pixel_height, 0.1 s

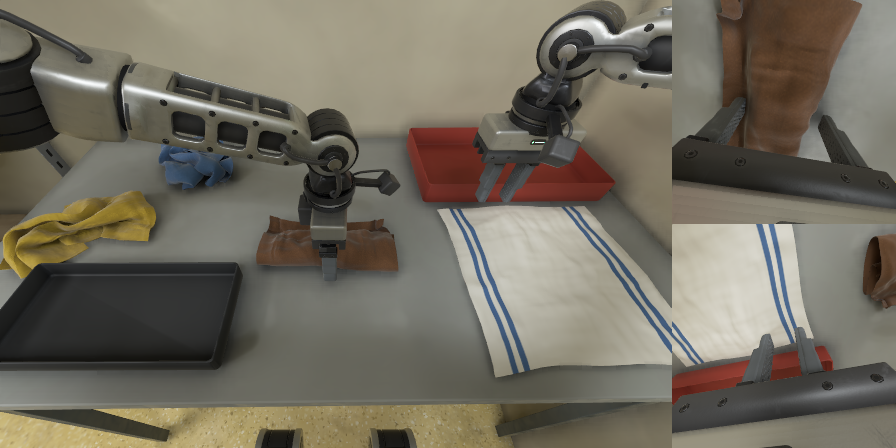R 250 306 334, 0 100 0, -100 0 0, 28. L -8 398 293, 0 100 0, -3 0 -100, 91. Base. Head 0 49. Camera 417, 0 75 66, 100 0 0

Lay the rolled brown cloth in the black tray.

L330250013 B500500500 E500501
